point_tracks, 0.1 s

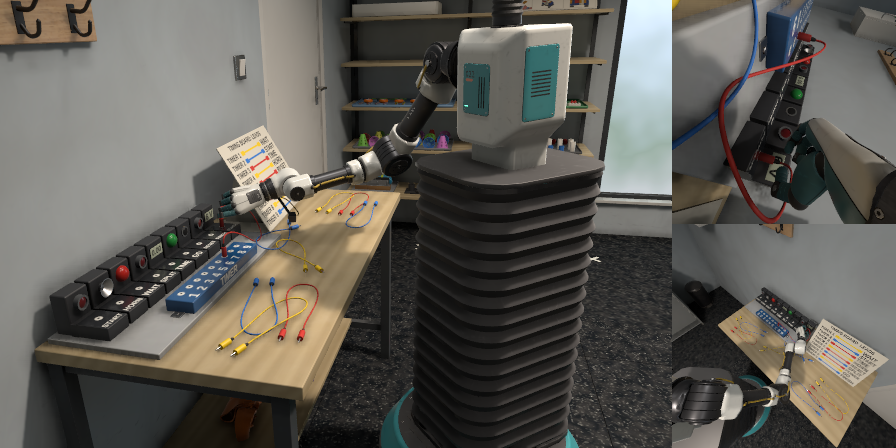R -338 -29 1595, -83 29 48, -42 25 -87, 11, tips 17 29 106, 17 66 108, 6 43 74, -10 40 64, -22 39 58. Base. Camera 1307, -3 -94 -34
0: (252.2, 200.8, 1.537)
1: (224.9, 212.1, 1.608)
2: (218.6, 214.5, 1.581)
3: (0.017, 0.029, 0.106)
4: (0.017, 0.066, 0.108)
5: (0.006, 0.043, 0.074)
6: (-0.010, 0.040, 0.064)
7: (-0.022, 0.039, 0.058)
base: (0.000, 0.000, 0.000)

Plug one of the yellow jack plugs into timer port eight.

0: (253.7, 196.6, 1.530)
1: (226.1, 208.0, 1.601)
2: (219.8, 210.3, 1.574)
4: (0.017, 0.066, 0.107)
5: (0.006, 0.044, 0.074)
6: (-0.010, 0.040, 0.065)
7: (-0.021, 0.039, 0.059)
